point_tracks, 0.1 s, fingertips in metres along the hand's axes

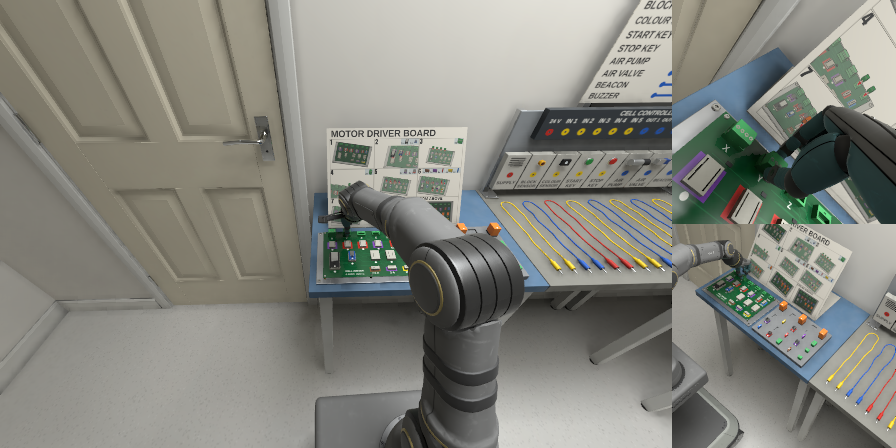R 33 20 747, 1 76 65, -1 -65 76, 2, tips 13 29 104, 13 49 105, 6 38 53. Base. Camera 550, 0 -74 -67
0: (346.6, 196.2, 0.669)
1: (346.2, 232.1, 0.739)
2: (345.8, 227.1, 0.756)
3 thumb: (0.013, 0.029, 0.104)
4 index: (0.013, 0.049, 0.105)
5 middle: (0.006, 0.038, 0.053)
base: (0.000, 0.000, 0.000)

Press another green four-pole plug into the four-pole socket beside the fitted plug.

0: (346.4, 196.1, 0.669)
1: (346.0, 232.0, 0.739)
2: (345.7, 227.5, 0.754)
3 thumb: (0.013, 0.033, 0.102)
4 index: (0.014, 0.045, 0.104)
5 middle: (0.005, 0.037, 0.053)
